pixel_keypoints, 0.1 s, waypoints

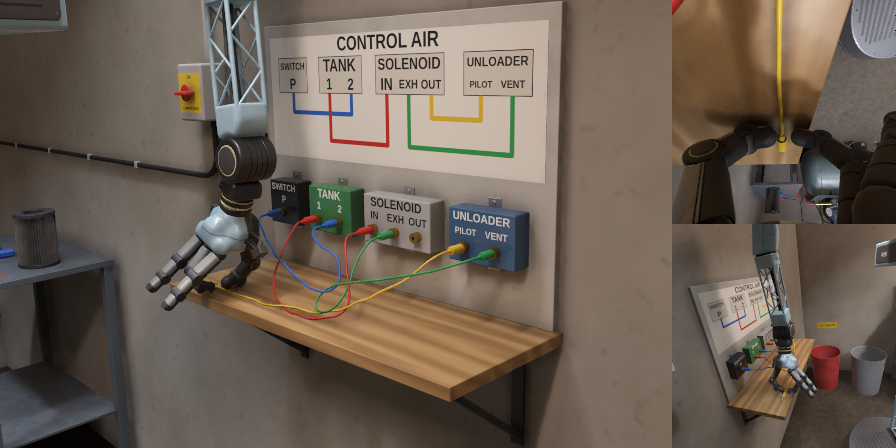R -228 124 1462, -25 86 44, -74 12 -66, 16, tips 0 -20 158, 30 125 157, 0 19 160, -30 124 158. Camera 433, -3 -98 -21

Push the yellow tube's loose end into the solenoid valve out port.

R393518501387596498376600503t500504500i500501500m500494500r500501499
